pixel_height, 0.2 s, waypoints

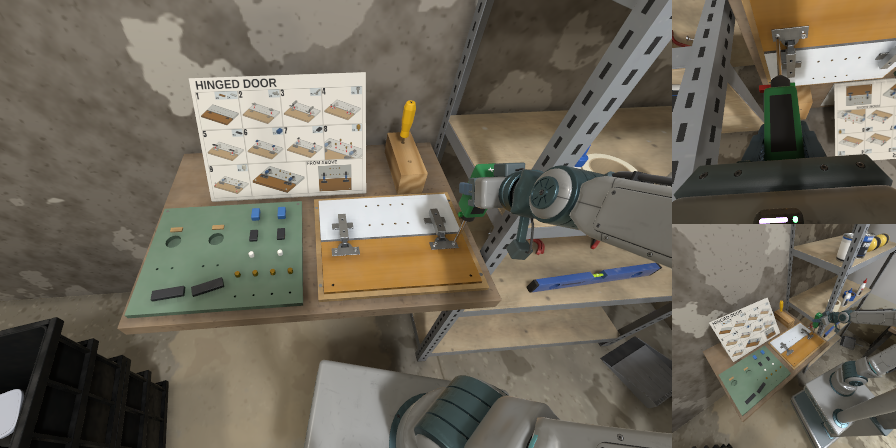R 274 410 433, -6 64 76, -100 0 -8, 42. Base. Camera 587, 0 77 64, 100 0 0

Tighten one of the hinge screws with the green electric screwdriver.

R475190168500500500490 B500500500
